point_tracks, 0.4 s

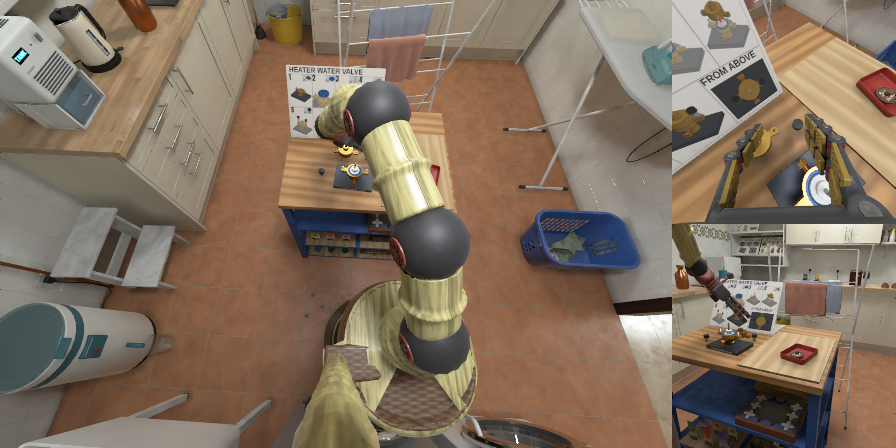R 91 -348 1057, 43 -11 90, 74 62 -28, 67. Camera 956, 0 -41 -91
0: (345.4, 134.9, 0.950)
1: (348.8, 135.2, 1.069)
2: (364.5, 146.1, 1.045)

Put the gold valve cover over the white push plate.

0: (333.9, 133.3, 1.002)
1: (336.6, 132.2, 1.124)
2: (354.9, 145.0, 1.095)
